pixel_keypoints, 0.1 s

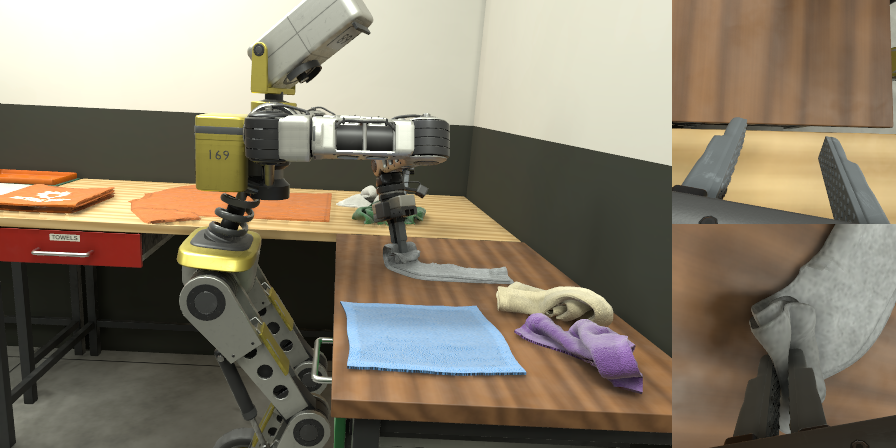R 155 59 1307, 15 98 -9, 53 -16 -83, 8. L 165 -85 1586, -12 96 -25, -98 -8 17, 55. Base. Camera 1184, 5 -97 -22

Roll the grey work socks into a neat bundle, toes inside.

R561454482562529491569529496 L559398500 B500500500
